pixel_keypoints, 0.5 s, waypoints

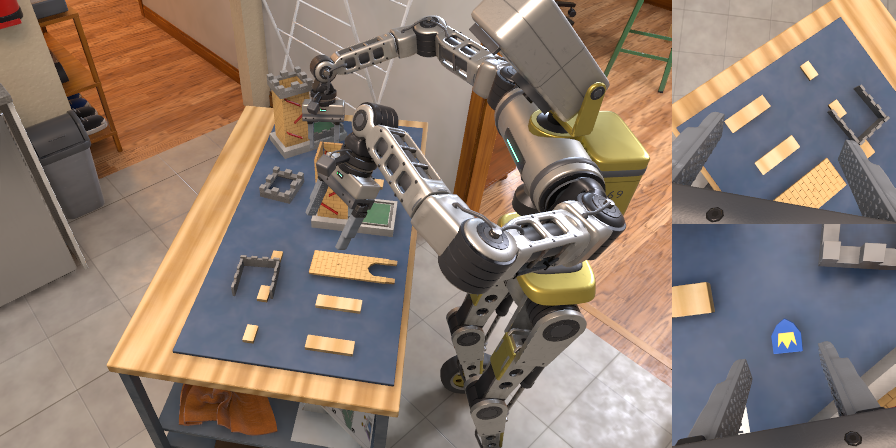R -33 -221 1561, 0 86 52, -100 -4 6, 56. L -16 3 1021, -38 81 44, -53 -58 61, 95. Base. Camera 1001, 0 -72 -69

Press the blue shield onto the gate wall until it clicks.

R488325507501388506474386508 L517417500
